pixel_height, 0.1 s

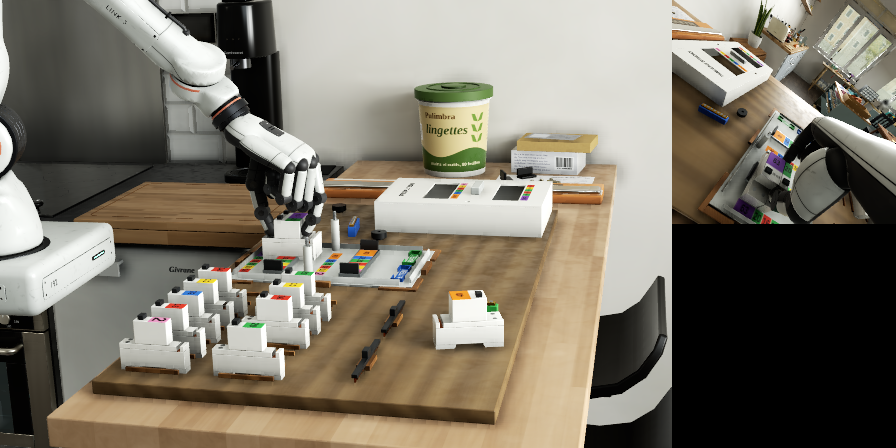R -95 464 1790, 0 100 1, 97 0 -26, 22, tips 20 36 176, 22 96 177, 9 64 89, -15 61 80, -32 59 72. Base. Camera 544, -1 25 97, 100 4 0

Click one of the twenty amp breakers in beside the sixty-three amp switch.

R285234064500500501485t503521495i503480495m500500500r500500500l501500500 B500500500
